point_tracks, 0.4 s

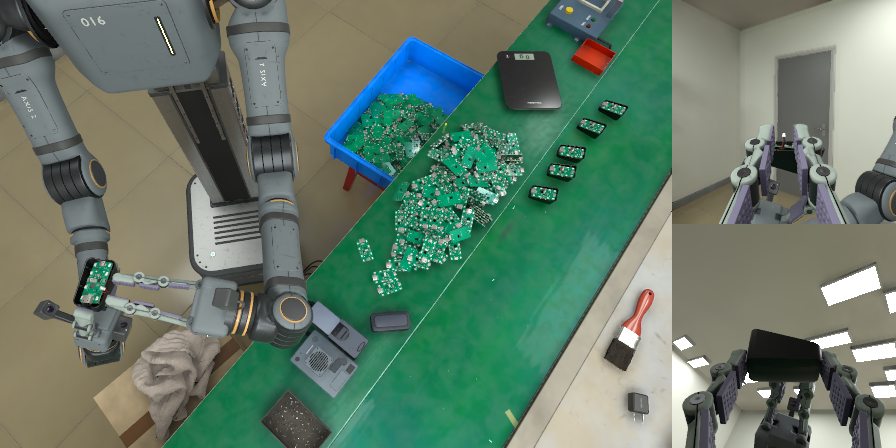R -346 97 657, 36 -55 -76, -12 78 -62, 66. L -287 92 617, -94 -23 -26, 13 -93 35, 18. Camera 1135, 1 -38 -93
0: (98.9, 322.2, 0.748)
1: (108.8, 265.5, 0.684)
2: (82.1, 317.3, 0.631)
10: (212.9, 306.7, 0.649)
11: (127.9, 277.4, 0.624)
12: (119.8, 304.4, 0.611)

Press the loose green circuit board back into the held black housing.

0: (98.4, 322.0, 0.747)
1: (106.6, 268.2, 0.680)
2: (83.1, 313.8, 0.633)
10: (200.5, 306.1, 0.681)
11: (119.2, 276.5, 0.627)
12: (111.6, 303.7, 0.615)
